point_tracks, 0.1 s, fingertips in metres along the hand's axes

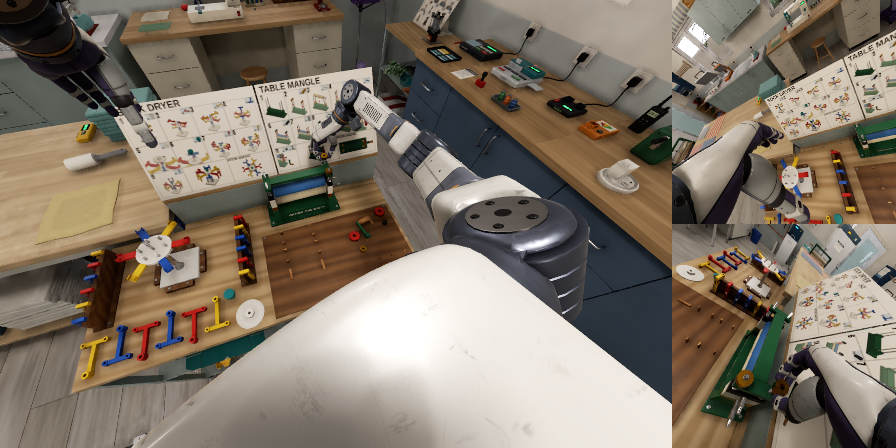R -40 -250 815, 0 54 84, -99 13 -8, 16, tips 16 32 124, 24 64 125, 6 63 125, -10 43 56, -22 41 51. L -317 -165 361, 0 54 84, 63 66 -42, 96, tips 15 12 123, 21 -106 124, 4 -106 125, -13 -107 122, -28 -104 102. Base. Head -39 57. Camera 782, 0 -54 -84
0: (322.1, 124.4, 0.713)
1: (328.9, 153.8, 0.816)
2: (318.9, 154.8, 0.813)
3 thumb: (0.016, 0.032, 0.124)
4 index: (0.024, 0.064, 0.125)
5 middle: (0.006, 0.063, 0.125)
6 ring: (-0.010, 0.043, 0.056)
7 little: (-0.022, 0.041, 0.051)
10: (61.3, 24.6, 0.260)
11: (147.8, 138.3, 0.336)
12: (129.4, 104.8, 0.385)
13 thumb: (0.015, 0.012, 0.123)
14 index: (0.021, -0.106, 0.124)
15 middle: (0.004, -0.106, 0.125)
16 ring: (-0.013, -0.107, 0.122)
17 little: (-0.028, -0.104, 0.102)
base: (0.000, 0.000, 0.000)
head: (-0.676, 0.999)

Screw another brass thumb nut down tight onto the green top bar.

0: (322.2, 125.6, 0.717)
1: (326.8, 154.9, 0.819)
2: (321.0, 155.5, 0.817)
3 thumb: (0.017, 0.051, 0.117)
4 index: (0.022, 0.054, 0.122)
5 middle: (0.006, 0.054, 0.121)
7 little: (-0.021, 0.041, 0.052)
10: (61.7, 24.5, 0.259)
11: (148.1, 138.3, 0.336)
12: (129.6, 104.8, 0.385)
head: (-0.678, 0.998)
